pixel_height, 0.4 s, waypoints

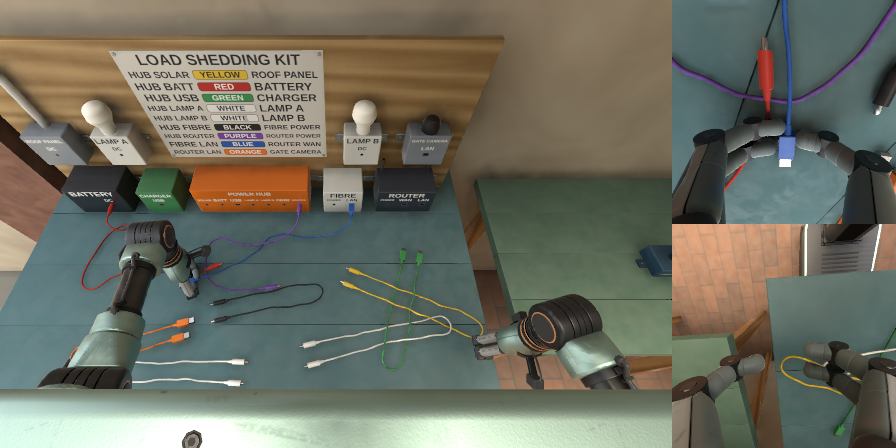R 344 740 137, 0 100 0, -100 0 1, 37, tips 0 -27 129, 12 26 130, -12 26 130. L -372 818 326, 0 100 1, 38 1 -93, 13, tips 0 19 129, 12 -7 131, -12 -15 130. Base. Head 0 58. Camera 817, 0 85 52, 100 0 0

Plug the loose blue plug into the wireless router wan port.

R497350077500500500501t500500500i500500500m500500500 L193281000499500500487t500478487i500516489m500516491 B500500500 E499499
